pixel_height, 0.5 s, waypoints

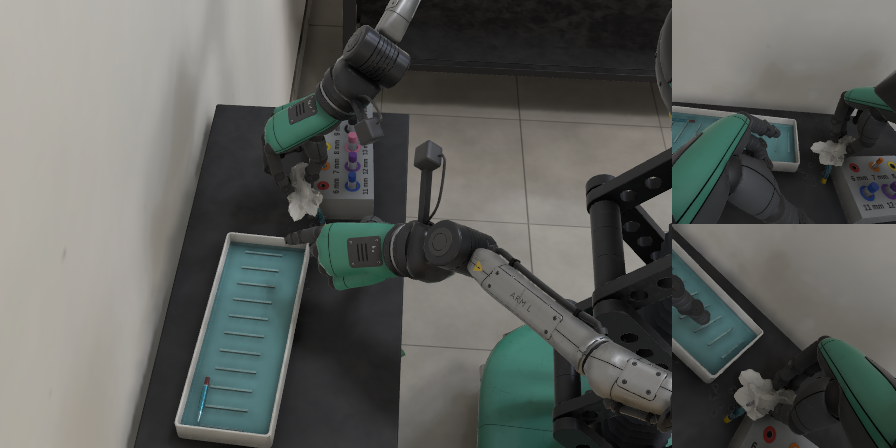R -55 898 862, -1 100 0, -100 -1 -8, 7, tips 11 30 125, 24 53 126, 6 52 128, -10 43 56, -22 42 51. L 3 872 750, -12 70 70, 99 0 17, 72, tips 15 12 123, 15 -106 124, 7 -43 74, -10 -40 66, -22 -39 59. Base. Camera 960, 0 75 66, 100 0 0

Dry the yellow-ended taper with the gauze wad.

R297183063500500500493t506519494i498491497m499488494r500500500l501500501 L337234087500500500499t501500500i500500500m500500500r500500500l501500499 B500500500
